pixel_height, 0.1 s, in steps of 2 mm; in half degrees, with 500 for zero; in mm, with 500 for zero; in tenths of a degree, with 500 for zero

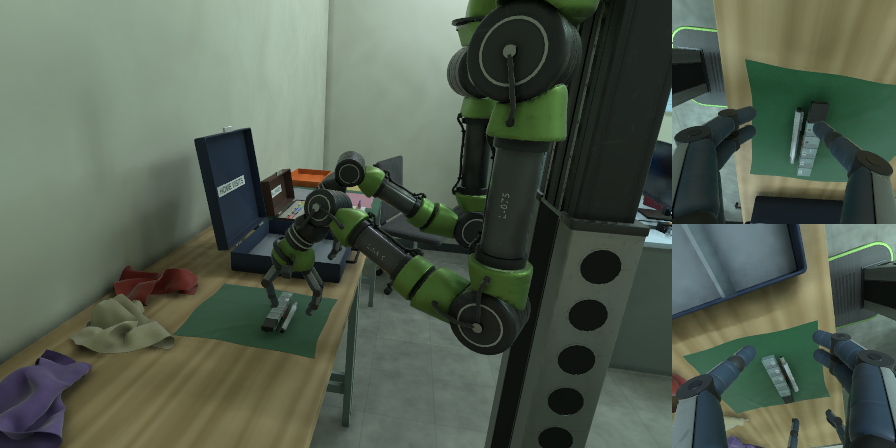R -28 414 1036, -3 100 -8, 92 0 -38, 63, tips 0 -40 146, 12 39 147, -12 40 147. L -72 448 807, 1 100 5, -98 0 18, 63, tips 0 41 146, 12 -38 147, -12 -39 147. Base. Camera 1356, 1 31 95, 100 -5 0

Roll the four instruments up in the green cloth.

R318254469501494500479t500512500i500488500m500488500 L295305452500500500479t500488500i500511500m500512500 B500500500
